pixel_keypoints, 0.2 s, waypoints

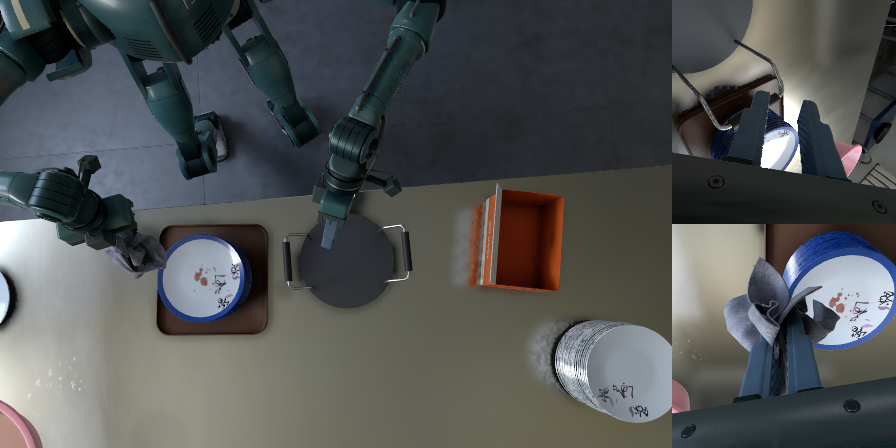R -384 21 943, 6 29 96, 96 -29 3, 7. L -11 22 962, -18 73 65, -24 61 -75, 24. Base. Camera 2000, -2 -13 -99

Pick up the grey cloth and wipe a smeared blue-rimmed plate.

R255485499282518500294513499 L506440500491528500496505500 B480487465
